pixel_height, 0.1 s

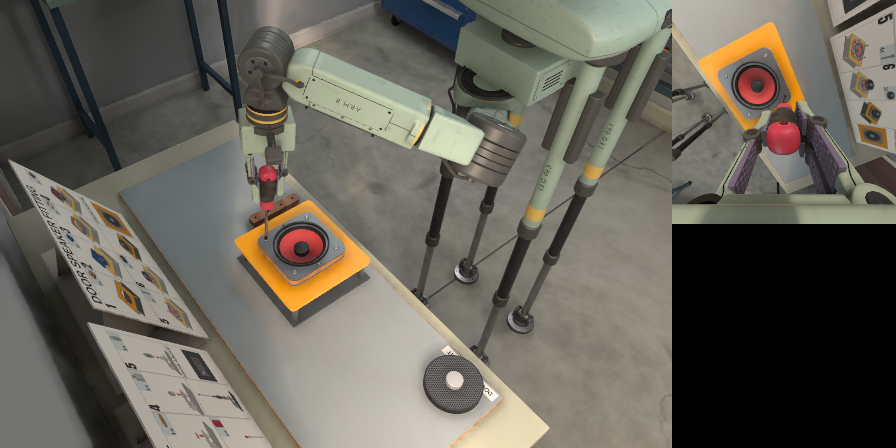R -116 682 682, -8 100 -5, -97 -9 -22, 28. Base. Camera 921, 0 75 66, 100 0 0

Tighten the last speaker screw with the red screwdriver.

R266186236495561500491 B500500500
